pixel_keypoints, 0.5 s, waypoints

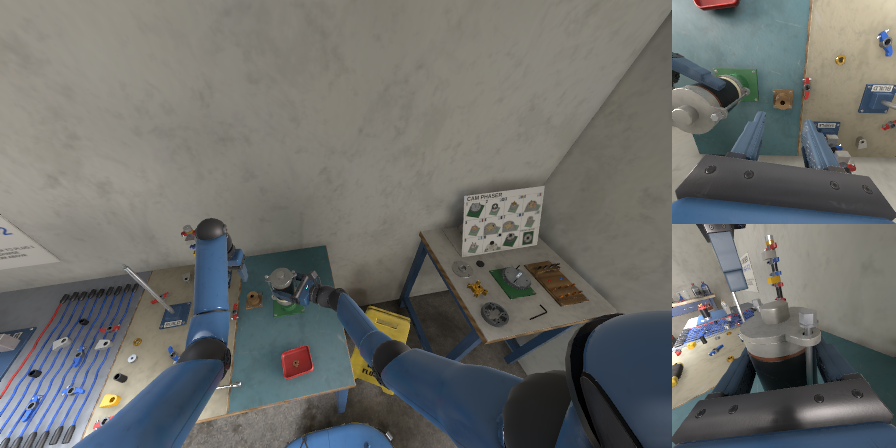R -199 221 888, -93 -17 31, 34 -66 67, 75. L -339 179 812, 0 71 71, -100 2 -2, 50. Base. Camera 939, 0 -71 -70

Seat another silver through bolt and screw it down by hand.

R478602495440609487456571502 L410540496417565514422578485 B500500500
